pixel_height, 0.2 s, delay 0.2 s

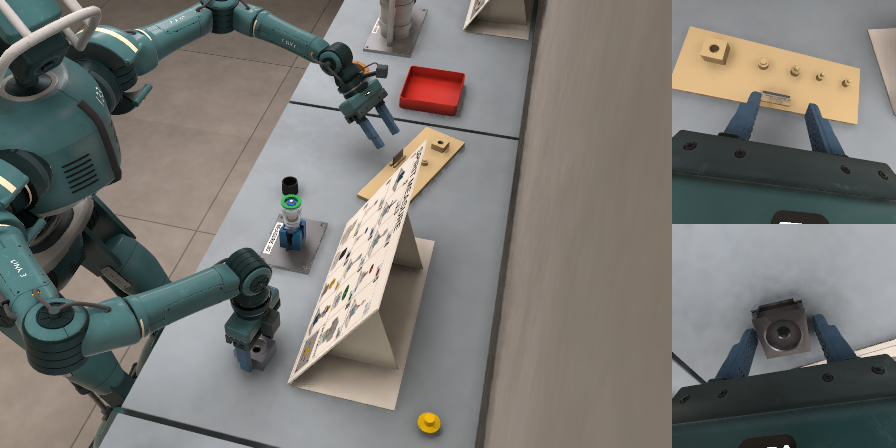R -137 1070 770, 0 100 0, 42 0 91, 68. L 121 1011 1323, 56 73 -39, -58 1 -81, 54. Base. Camera 1092, 0 70 71, 100 -1 0

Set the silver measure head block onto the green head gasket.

R256348022500500500478 B500500500
